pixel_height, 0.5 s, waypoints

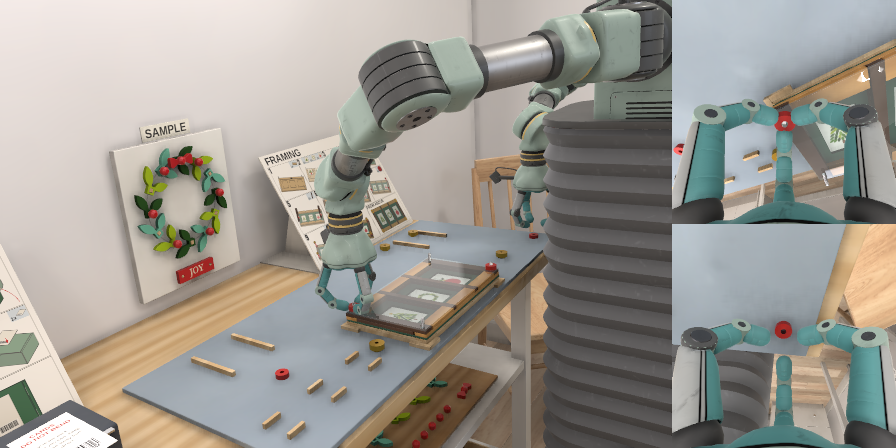R 432 452 1370, 0 100 0, 86 0 50, 32, tips 0 -24 133, 21 12 133, -21 12 133. L -10 449 975, 0 100 0, 58 0 81, 17, tips 0 17 132, 14 -7 132, -14 -8 132. Base. Camera 492, -3 28 96, 100 9 0

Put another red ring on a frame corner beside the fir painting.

R532236009500500500498t500503500i498499500m502499500 L353309042500500500507t500504500i504498500m497498500 B500500500
